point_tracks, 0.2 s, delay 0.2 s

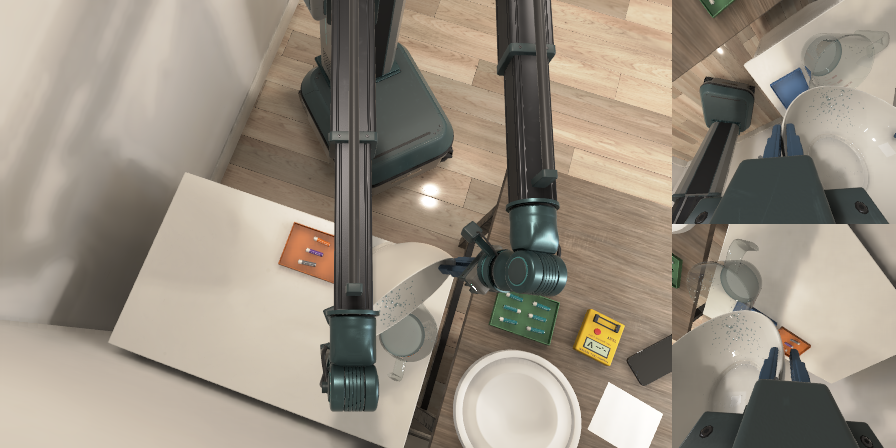R 12 197 935, -5 -13 99, -98 22 -2, 17. L 215 81 964, -33 3 94, -68 69 -26, 7. Camera 1203, 0 -25 -97
0: (346.1, 353.8, 0.816)
1: (351.2, 326.7, 0.936)
2: (332.0, 331.0, 0.935)
10: (485.3, 268.4, 0.851)
11: (442.7, 270.1, 0.960)
12: (451.3, 260.1, 0.967)

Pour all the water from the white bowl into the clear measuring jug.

0: (340.5, 344.1, 0.826)
1: (348.3, 331.7, 0.946)
2: (338.0, 334.2, 0.946)
10: (476.6, 261.4, 0.860)
11: (444.3, 273.0, 0.972)
12: (450.8, 265.8, 0.978)
